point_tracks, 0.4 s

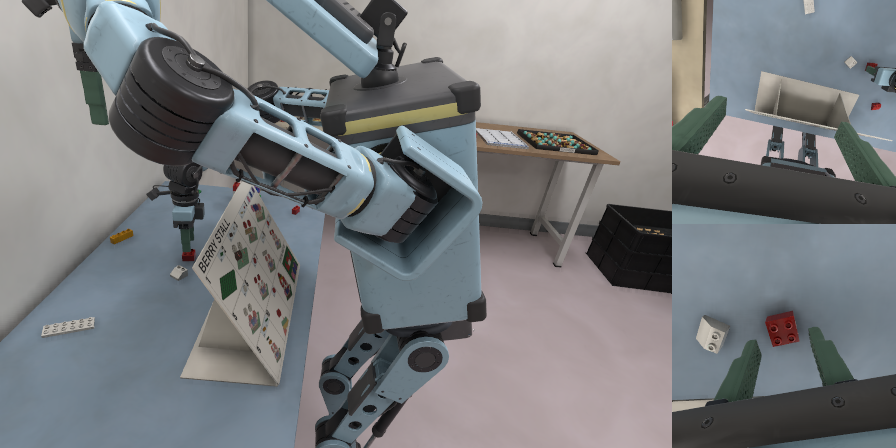R -403 49 1159, -10 88 47, -14 -48 87, 49. L -332 -181 650, -9 88 47, 1 -47 88, 110. Base. Camera 681, 9 -88 -47
0: (184.5, 201.2, 1.102)
1: (185.2, 247.5, 1.129)
2: (189.4, 234.5, 1.189)
10: (105.4, 18.7, 0.593)
11: (136.3, 96.2, 0.707)
12: (96.5, 115.8, 0.592)
base: (0.000, 0.000, 0.000)

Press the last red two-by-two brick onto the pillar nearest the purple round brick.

0: (184.2, 202.8, 1.103)
1: (184.9, 249.1, 1.129)
2: (189.0, 235.9, 1.189)
10: (105.8, 18.4, 0.593)
11: (136.6, 95.9, 0.707)
12: (96.9, 115.5, 0.593)
